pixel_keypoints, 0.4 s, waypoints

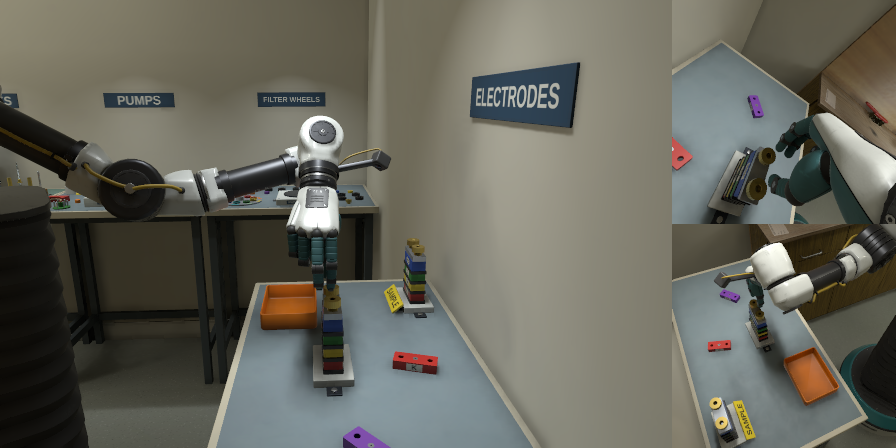R -16 81 727, 0 97 26, -5 26 -97, 30, tips 15 25 124, 24 70 125, 6 70 125, -9 40 66, -21 39 60. Base. Camera 432, 0 -97 -26

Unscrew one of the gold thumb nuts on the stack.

R495484485498588489493608482t500499500i500501500m500501500r500500500l500500500 B500500500
